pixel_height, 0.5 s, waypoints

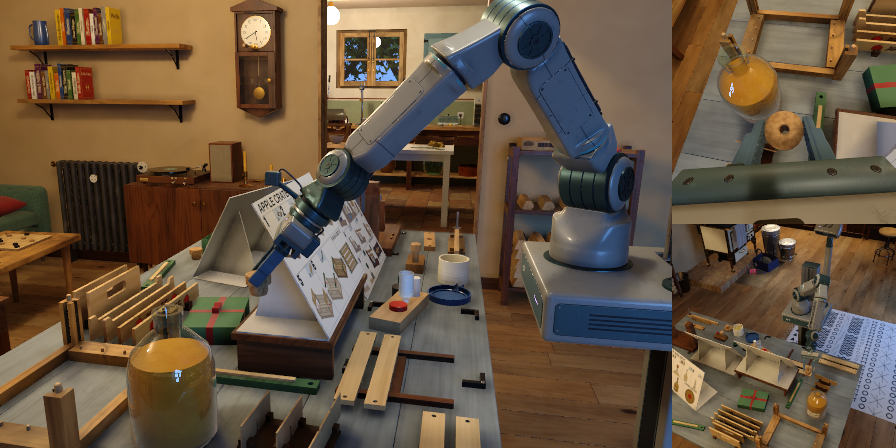R -131 307 911, -64 76 -2, -3 0 100, 43. Camera 563, 0 23 97, 100 0 0

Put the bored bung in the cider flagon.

R188269282500476500490
